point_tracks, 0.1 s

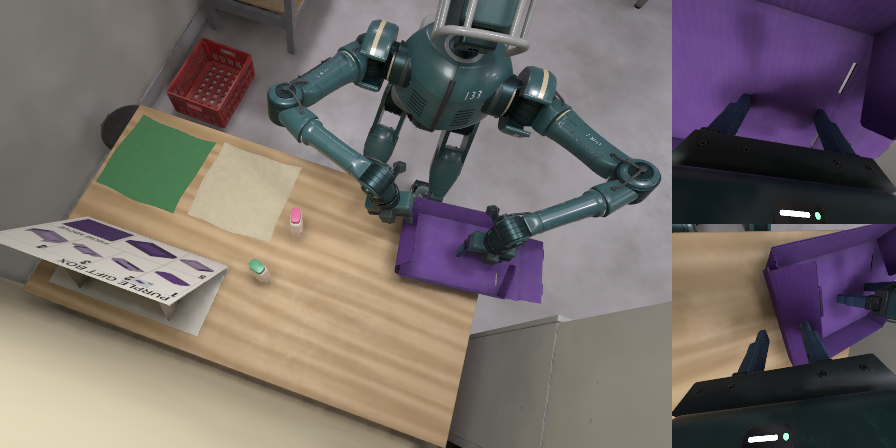R 167 -11 1046, 37 40 84, 90 6 -43, 44. L 395 91 1108, -6 36 93, 97 22 -3, 89. Base. Camera 1883, 5 -35 -94
0: (386.3, 198.0, 0.946)
1: (386.7, 218.0, 1.060)
2: (410.4, 219.4, 1.032)
10: (494.5, 242.3, 0.996)
11: (495.2, 260.0, 1.107)
12: (457.0, 251.2, 1.110)
base: (0.000, 0.000, 0.000)

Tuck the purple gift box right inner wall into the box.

0: (379.0, 197.7, 0.950)
1: (380.2, 217.8, 1.065)
2: (403.5, 219.1, 1.037)
10: (491.7, 243.7, 1.009)
11: (493.5, 260.9, 1.118)
12: (455.4, 252.4, 1.123)
